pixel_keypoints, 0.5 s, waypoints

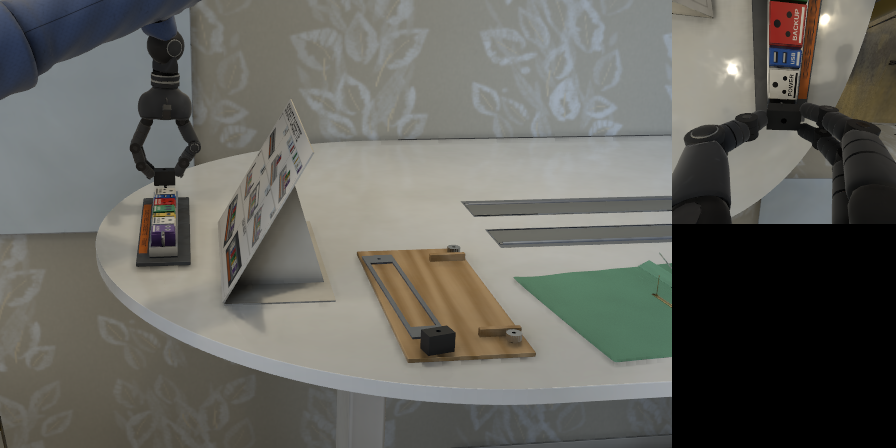R -370 -121 2142, -7 94 32, -99 -2 -16, 39, tips 0 -32 176, 15 30 177, -15 30 178. Base. Camera 1728, 2 -95 -32

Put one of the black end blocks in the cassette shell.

R329343502339423501319423502t500523492i500483495m500482495 B500500500
